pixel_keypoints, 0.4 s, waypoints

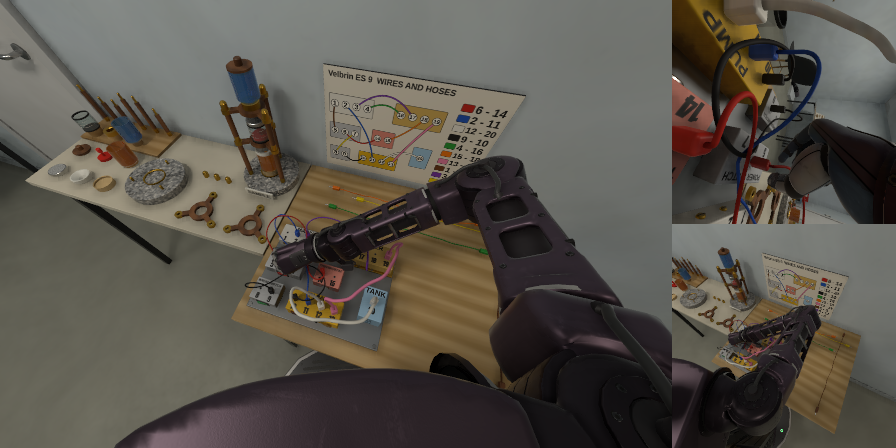R -131 82 619, -49 -9 87, -74 56 -36, 8, tips 13 25 104, 13 54 105, 5 36 62, -8 34 54, -18 33 47. Base. Head -5 57. Camera 645, 0 -54 -84

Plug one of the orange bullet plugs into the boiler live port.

R468566473453545475446552480t500501500i500500501m500500501r500500501l501499503 B500500500 E499500
